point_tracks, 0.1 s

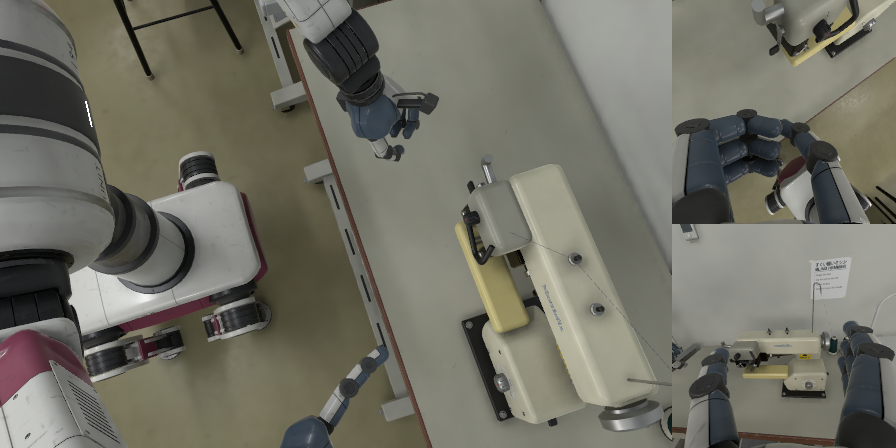R 77 224 593, 91 -37 16, 40 89 -20, 126, tips 0 -75 145, 23 74 147, 0 74 147, -23 74 147. L 99 -123 828, 40 42 81, -36 89 -29, 0, tips 0 0 145, 23 -11 108, 0 -11 108, -23 -11 108. Camera 1755, 0 -23 -97
0: (306.1, 464.3, 0.574)
1: (375.7, 357.6, 0.608)
2: (429.8, 480.4, 0.579)
3: (0.000, -0.075, 0.145)
4: (0.023, 0.074, 0.147)
5: (0.000, 0.074, 0.147)
6: (-0.023, 0.074, 0.147)
10: (371.1, 100.9, 0.730)
11: (394.4, 152.1, 0.825)
12: (398.4, 141.5, 0.831)
13: (0.000, 0.000, 0.145)
14: (0.023, -0.011, 0.108)
15: (0.000, -0.011, 0.108)
16: (-0.023, -0.011, 0.108)

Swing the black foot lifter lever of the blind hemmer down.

done
